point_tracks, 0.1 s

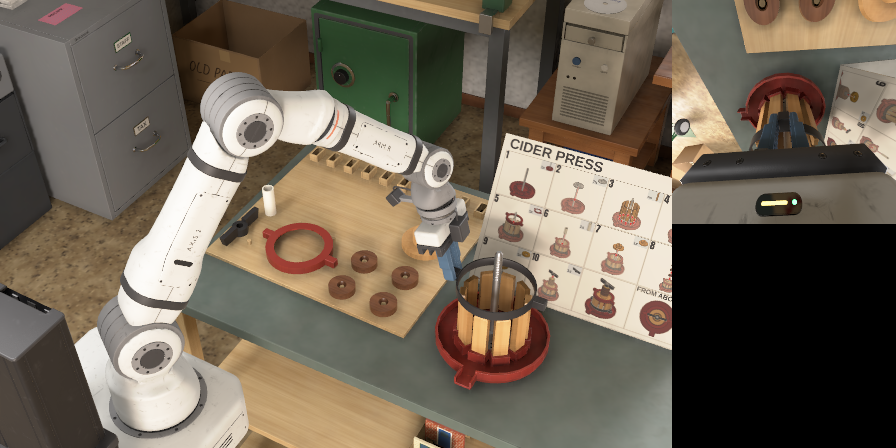R 209 81 1660, 26 81 53, 51 -58 64, 16. Base. Camera 1303, -5 -76 -65
0: (438.1, 214.1, 1.597)
1: (447.2, 274.4, 1.649)
2: (455.6, 262.3, 1.672)
base: (0.000, 0.000, 0.000)

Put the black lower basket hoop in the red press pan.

0: (437.3, 218.5, 1.604)
1: (448.9, 275.9, 1.661)
2: (453.6, 269.0, 1.674)
